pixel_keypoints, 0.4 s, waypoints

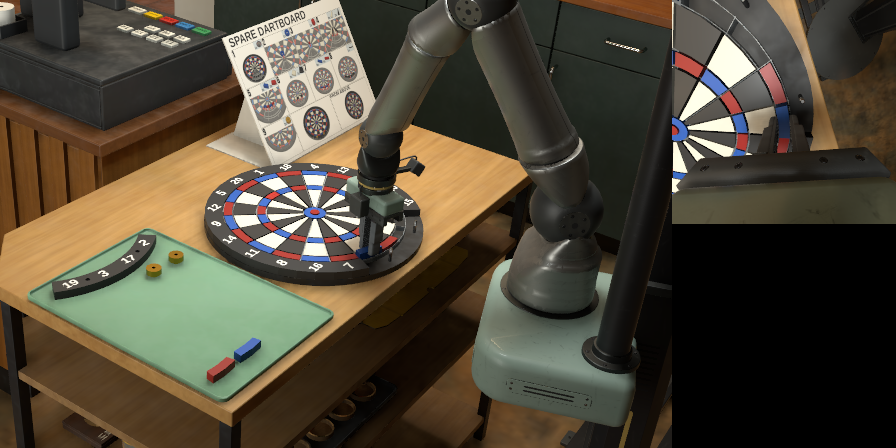R 62 39 1904, -7 86 50, 61 44 -66, 15. Base. Camera 1029, 7 -86 -50

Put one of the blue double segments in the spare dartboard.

R538446500523521503540539498 B500500500
